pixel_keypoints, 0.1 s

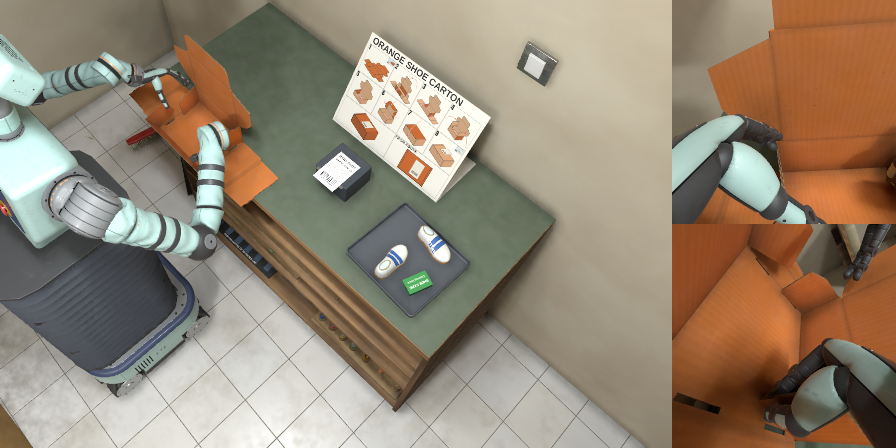R -340 -240 1797, 18 37 91, -35 -84 41, 0, tips 9 24 103, 17 33 102, 4 35 104. L -466 -379 1752, 53 64 55, -44 77 -46, 81, tips 12 10 103, 18 -92 103, 4 -89 105. Base. Camera 1503, 4 -47 -88

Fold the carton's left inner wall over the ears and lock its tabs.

R371348501387385500384374502t506525490i498487492m501493495 L298240519313307507338278504t500500500i500502501m500500500 B500500500
